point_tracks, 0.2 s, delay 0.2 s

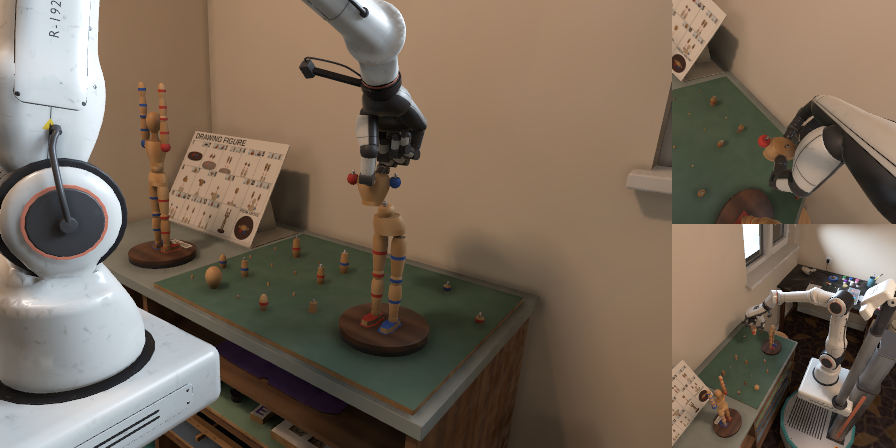R 76 -76 900, -4 95 32, 38 -28 88, 18, tips 25 39 155, 25 93 157, 9 63 90, -14 61 80, -31 59 72. Base. Camera 435, 4 -96 -29
0: (379.5, 118.7, 0.862)
1: (371.7, 185.2, 0.883)
2: (378.0, 181.1, 0.917)
3: (0.025, 0.039, 0.155)
4: (0.025, 0.093, 0.157)
5: (0.009, 0.063, 0.090)
6: (-0.014, 0.061, 0.080)
7: (-0.031, 0.059, 0.072)
base: (0.000, 0.000, 0.000)

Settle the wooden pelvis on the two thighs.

0: (391.6, 97.0, 0.783)
1: (382.7, 169.6, 0.812)
2: (389.8, 167.9, 0.829)
3: (0.025, 0.050, 0.151)
4: (0.026, 0.082, 0.153)
6: (-0.014, 0.060, 0.080)
7: (-0.030, 0.059, 0.072)
